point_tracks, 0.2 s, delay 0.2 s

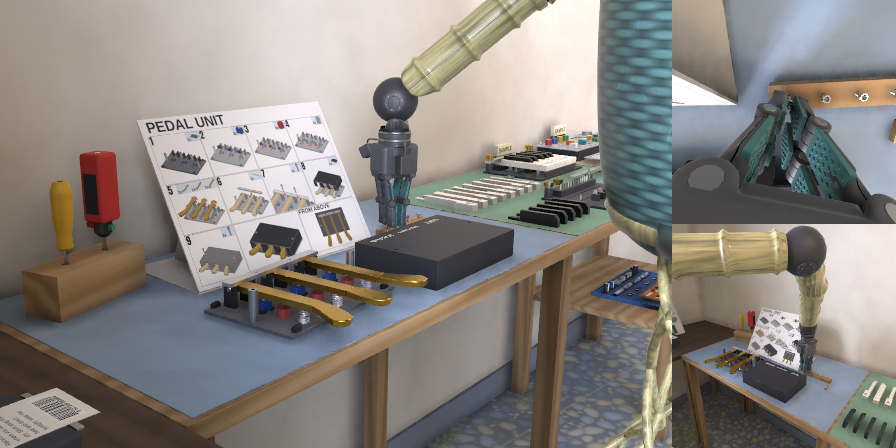R 112 -15 1580, -1 97 25, 87 -12 47, 7. Camera 432, 0 -97 -26
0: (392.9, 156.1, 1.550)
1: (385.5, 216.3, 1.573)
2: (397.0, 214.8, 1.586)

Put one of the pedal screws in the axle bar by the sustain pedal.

0: (381.6, 137.3, 1.495)
1: (375.9, 199.7, 1.521)
2: (385.2, 198.7, 1.530)
